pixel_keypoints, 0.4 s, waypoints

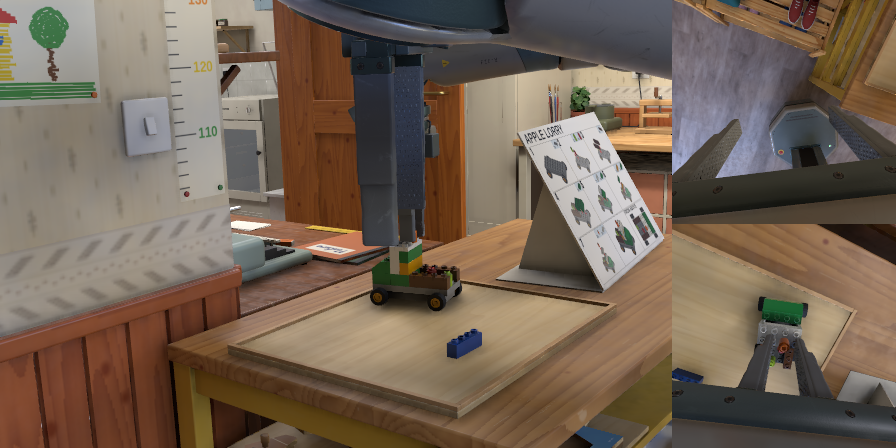R 124 12 1354, 5 98 20, 44 -20 88, 31. L 47 -11 649, 5 98 20, 24 -20 95, 128. Base. Camera 1212, -5 -98 -20

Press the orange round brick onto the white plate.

R571382497568496495580487499 L554244500574454500542508500 B500500500
